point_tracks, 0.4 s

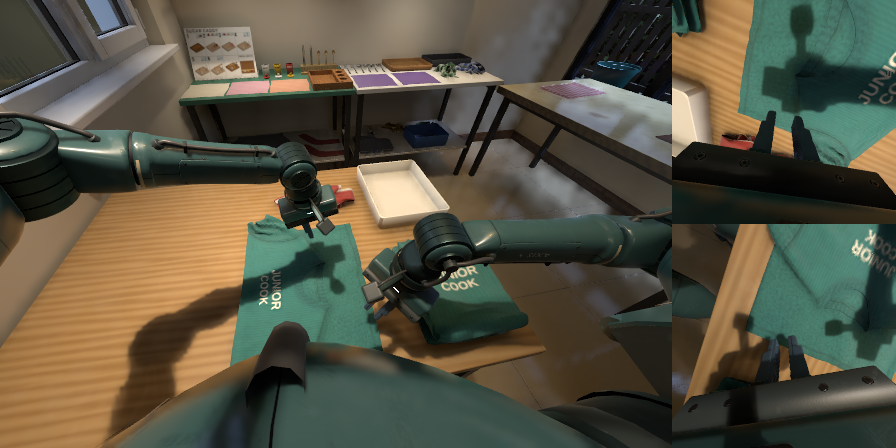R 75 161 461, -31 66 68, -69 -65 32, 14. L -45 15 571, 11 53 84, -95 30 -6, 23. Base. Head -10 46. Camera 1312, 0 -69 -72
0: (406.1, 275.1, 0.379)
1: (380.8, 314.0, 0.456)
2: (367.8, 300.7, 0.466)
10: (305.2, 198.4, 0.470)
11: (307.4, 232.3, 0.570)
12: (324.9, 226.7, 0.573)
base: (0.000, 0.000, 0.000)
head: (-0.173, 0.804)

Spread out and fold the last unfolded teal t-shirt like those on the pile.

0: (408.0, 259.6, 0.406)
1: (374.8, 300.4, 0.473)
2: (365.3, 285.7, 0.488)
10: (298.8, 207.8, 0.445)
11: (298.2, 244.7, 0.539)
12: (319.6, 239.4, 0.544)
